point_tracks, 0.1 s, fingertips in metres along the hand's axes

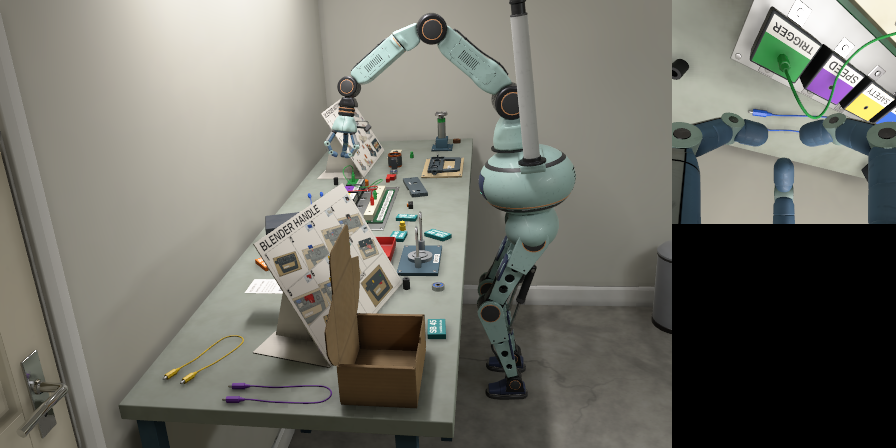R 20 -242 2483, -11 98 15, -17 13 -98, 30, tips 0 -23 133, 20 11 132, -20 11 133. Base. Camera 1629, -9 -94 -34
0: (344.2, 123.1, 2.465)
1: (341.7, 156.1, 2.508)
2: (339.4, 156.6, 2.459)
3 thumb: (0.000, -0.023, 0.133)
4 index: (0.020, 0.011, 0.132)
5 middle: (-0.020, 0.011, 0.133)
base: (0.000, 0.000, 0.000)

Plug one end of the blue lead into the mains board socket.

0: (340.7, 126.6, 2.449)
1: (337.7, 158.2, 2.508)
2: (336.4, 160.8, 2.460)
5 middle: (-0.020, 0.011, 0.132)
